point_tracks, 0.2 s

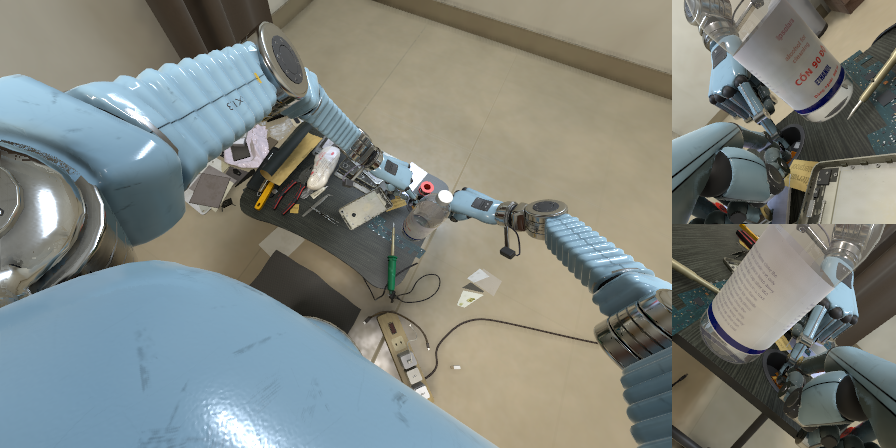R 343 -26 704, 12 32 94, -78 -55 29, 0, tips 34 119 86, 32 167 127, 6 63 69, -9 58 62, -21 58 56. L 191 -101 735, -1 21 98, -95 -30 6, 0, tips 34 -119 86, 31 -167 127, 6 -62 69, -9 -58 63, -21 -58 57. Camera 925, 0 -36 -93
0: (459.7, 198.5, 0.592)
1: (447.4, 216.6, 0.702)
2: (441.5, 213.1, 0.707)
3: (0.034, 0.119, 0.086)
4: (0.032, 0.167, 0.127)
5: (0.006, 0.063, 0.069)
6: (-0.009, 0.058, 0.062)
7: (-0.021, 0.058, 0.056)
10: (405.2, 176.9, 0.618)
11: (390.7, 191.2, 0.735)
12: (396.6, 193.0, 0.734)
13: (0.034, -0.119, 0.086)
14: (0.031, -0.167, 0.127)
15: (0.006, -0.062, 0.069)
16: (-0.009, -0.058, 0.063)
17: (-0.021, -0.058, 0.057)

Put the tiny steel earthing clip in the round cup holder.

0: (458.8, 198.2, 0.592)
1: (446.3, 216.2, 0.702)
2: (440.4, 212.8, 0.708)
4: (0.034, 0.175, 0.122)
5: (0.006, 0.063, 0.068)
6: (-0.010, 0.058, 0.063)
7: (-0.020, 0.058, 0.056)
10: (405.8, 177.2, 0.617)
11: (391.4, 191.6, 0.735)
12: (397.4, 193.4, 0.733)
13: (0.034, -0.118, 0.085)
14: (0.032, -0.174, 0.122)
15: (0.006, -0.062, 0.068)
16: (-0.009, -0.059, 0.062)
